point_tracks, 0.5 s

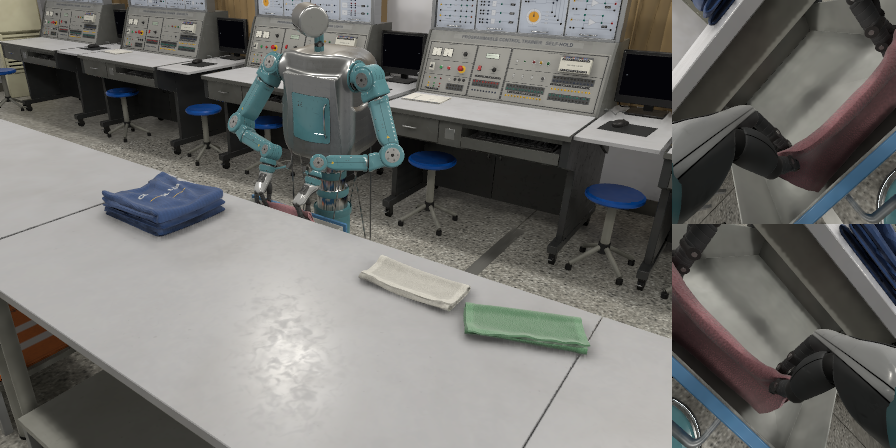R -288 -78 2356, 9 83 55, -52 51 -68, 1, tips 15 34 125, 22 50 126, 2 50 125. L -123 -27 2243, 12 84 53, 66 -47 59, 2, tips 15 -32 125, 21 -49 125, 3 -50 127. Base. Camera 1598, 0 -91 -42
0: (260.4, 178.8, 2.290)
1: (266.8, 202.9, 2.363)
2: (263.7, 205.4, 2.349)
3: (0.015, 0.034, 0.125)
4: (0.022, 0.050, 0.126)
5: (0.002, 0.050, 0.125)
10: (298.9, 189.6, 2.179)
11: (305.6, 214.9, 2.249)
12: (301.7, 217.5, 2.236)
13: (0.015, -0.032, 0.125)
14: (0.021, -0.049, 0.125)
15: (0.003, -0.050, 0.127)
base: (0.000, 0.000, 0.000)

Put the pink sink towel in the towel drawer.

0: (254.0, 190.9, 2.277)
1: (262.2, 213.2, 2.356)
2: (259.3, 216.0, 2.344)
3: (0.019, 0.072, 0.107)
4: (0.018, 0.026, 0.113)
5: (0.005, 0.039, 0.119)
10: (292.4, 202.5, 2.167)
11: (301.0, 226.0, 2.243)
12: (297.5, 228.8, 2.232)
13: (0.020, -0.072, 0.107)
14: (0.018, -0.025, 0.113)
15: (0.005, -0.035, 0.118)
